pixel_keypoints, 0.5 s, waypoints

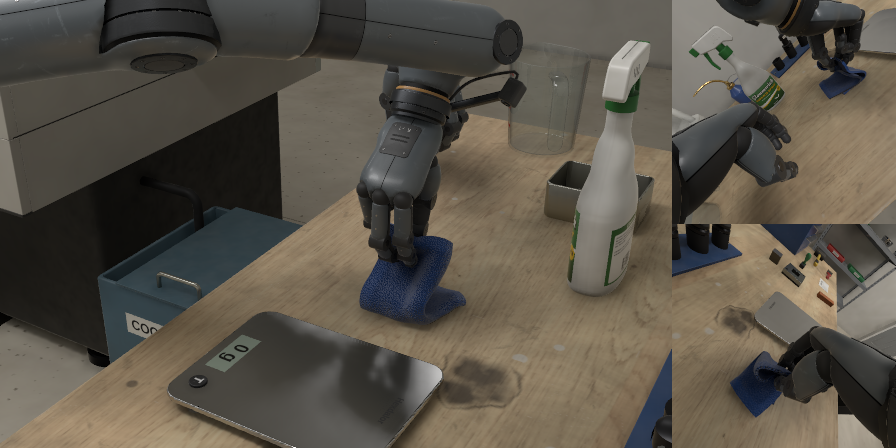R 79 25 970, 7 86 51, -55 46 -70, 3, tips 17 39 122, 25 59 124, 6 58 123, -14 43 57. L 100 -106 1154, -3 89 46, -75 -32 58, 30, tips 17 -23 124, 26 -70 125, 6 -70 125, -15 -70 121. Camera 536, -1 -89 -45

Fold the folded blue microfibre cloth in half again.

R563340468581470484573487489t501511496i499493498m500495498r500500500 L583238500561367500592383500t500500500i500500500m500500500r500500500
